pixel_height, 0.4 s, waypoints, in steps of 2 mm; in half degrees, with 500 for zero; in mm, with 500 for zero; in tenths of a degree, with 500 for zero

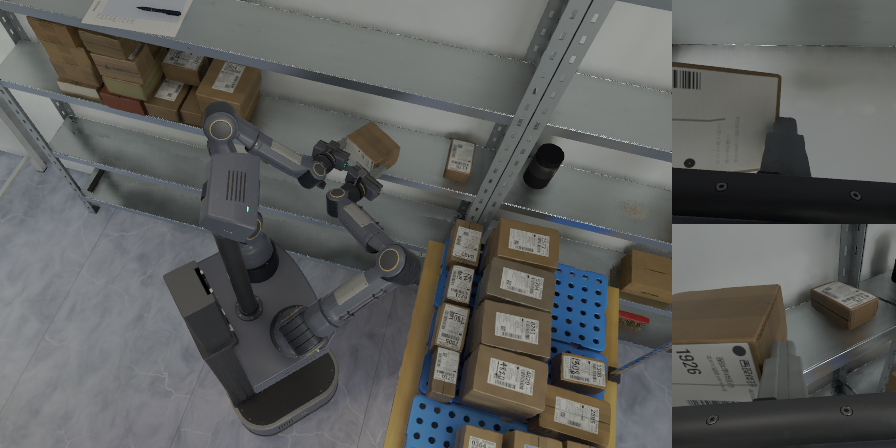R 179 1416 989, 64 25 73, 74 4 -67, 0. L 59 1414 1093, 45 34 82, -87 -1 49, 0. Base. Camera 2583, 2 87 49, 100 -2 0

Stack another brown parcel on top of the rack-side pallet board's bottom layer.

R379168584501499500501 L349144585500507499501 B500500500
